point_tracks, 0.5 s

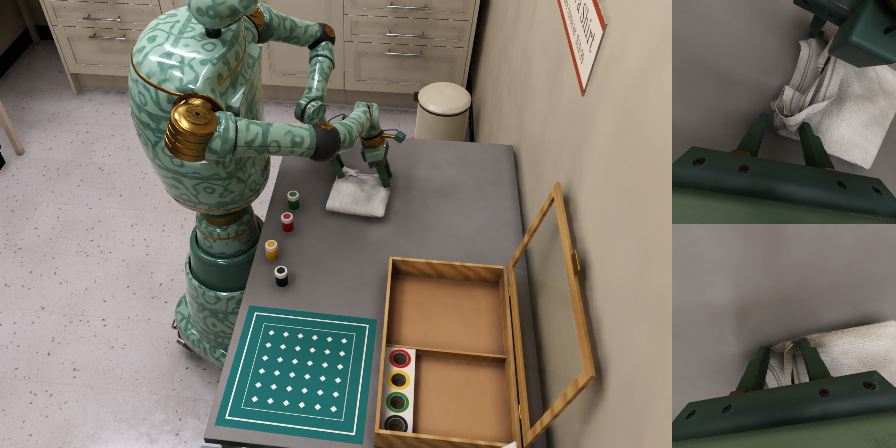R 151 -135 1850, 33 79 51, -17 59 -79, 43. L 13 -165 1880, 41 74 54, 0 59 -81, 46. Base. Camera 1261, -1 -69 -72
0: (373.8, 142.8, 1.788)
1: (387.2, 171.9, 1.875)
2: (384.9, 183.2, 1.825)
10: (322.4, 136.0, 1.816)
11: (339.3, 174.1, 1.853)
12: (339.2, 162.8, 1.907)
base: (0.000, 0.000, 0.000)

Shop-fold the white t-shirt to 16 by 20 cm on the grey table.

0: (373.9, 144.8, 1.787)
1: (387.0, 175.1, 1.868)
2: (385.3, 183.9, 1.829)
10: (322.9, 137.6, 1.814)
11: (339.7, 174.5, 1.857)
12: (339.6, 165.6, 1.899)
